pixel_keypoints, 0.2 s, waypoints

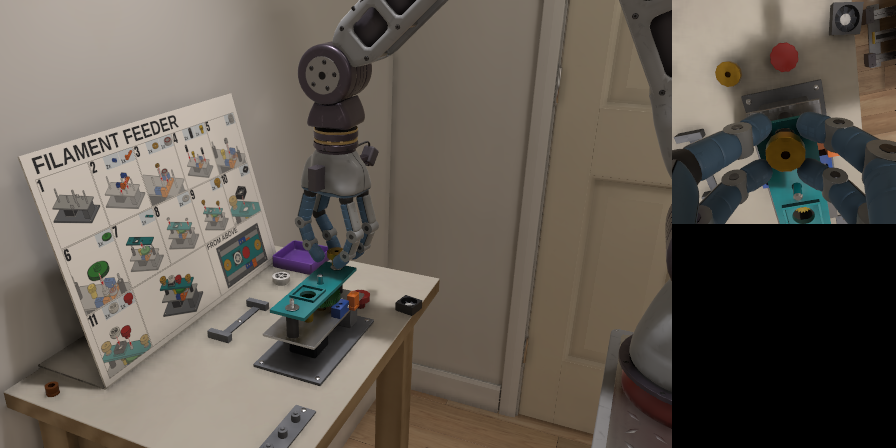R 1 38 919, 1 93 37, 80 22 -55, 16, tips 18 -16 147, 18 17 147, -18 17 147, -18 -17 147. Base. Camera 495, -1 -93 -37

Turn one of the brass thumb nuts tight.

R500419499493536497508543502t500506500i500494500m500495500r500506500 B500500500
